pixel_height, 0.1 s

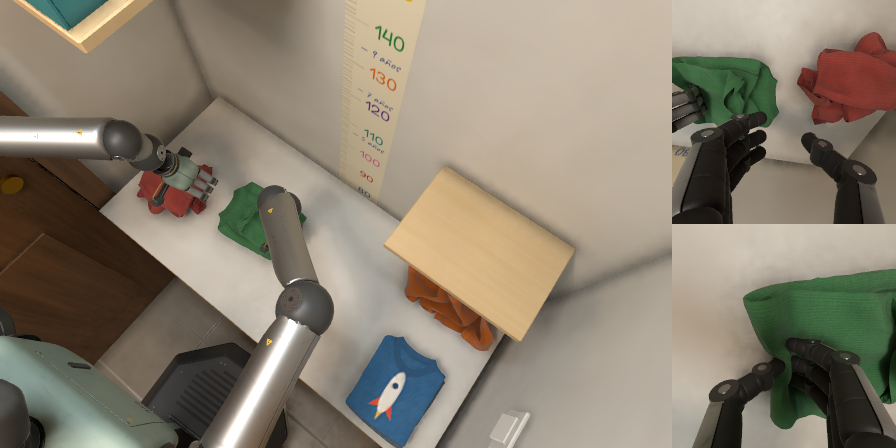R -134 1155 403, -10 99 6, -85 -12 52, 3, tips 0 -8 141, 23 11 144, 0 13 145, -23 11 144. L -349 1003 493, 15 97 19, -84 3 54, 40, tips 0 29 145, 23 -28 147, 0 -28 146, -23 -28 147. Base. Camera 1176, 1 94 35, 100 -1 0

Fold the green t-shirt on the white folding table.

R284234019500500500497t500504499i500497500m500496499r500497500 L197181173500500500501t500500500i500500500m500500500r500500500 B500500500
